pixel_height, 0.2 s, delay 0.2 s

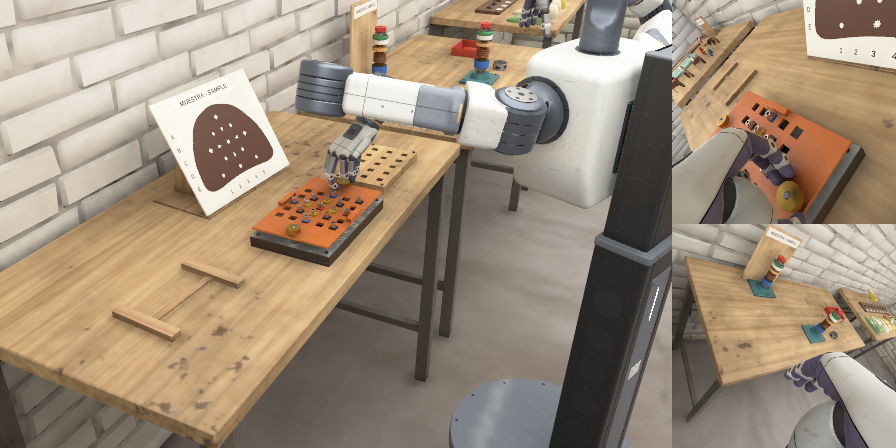R 514 398 1740, 0 100 0, -24 0 97, 96, tips 15 -12 123, 21 106 124, 4 106 125, -13 107 122, -28 104 102. L 20 665 1384, -1 100 1, 76 0 65, 36, tips 15 -22 124, 24 -72 125, 6 -72 125, -10 -40 66, -22 -39 59. Base. Camera 726, 0 49 87, 100 0 0

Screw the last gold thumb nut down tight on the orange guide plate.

R534027328 L342180061499502500492t500496500i500505500m500504500r500500500l500500500 B500500500
